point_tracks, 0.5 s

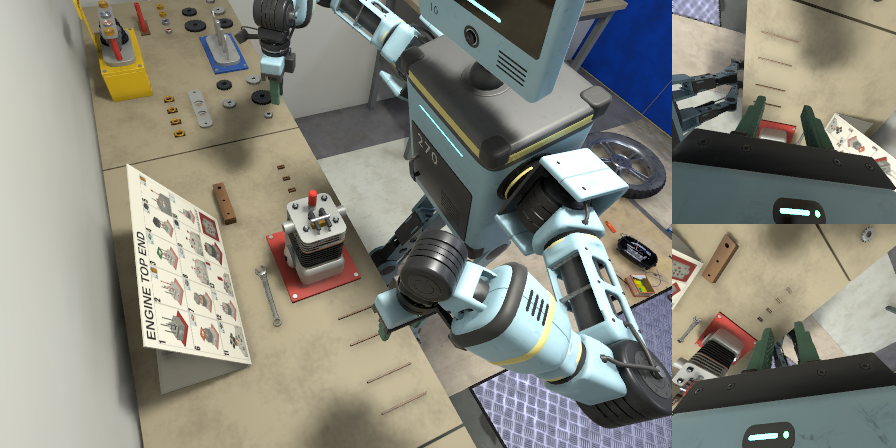R -150 -329 1016, -8 59 80, 12 -79 60, 30. L 109 175 680, -8 59 81, -91 29 -30, 50. Base. Camera 920, 8 -59 -81
0: (274.3, 49.5, 0.920)
1: (274.1, 99.9, 1.001)
2: (278.2, 88.2, 1.031)
10: (416.1, 294.5, 0.584)
11: (380.7, 333.1, 0.670)
12: (416.2, 318.1, 0.691)
base: (0.000, 0.000, 0.000)

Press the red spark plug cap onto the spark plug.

done
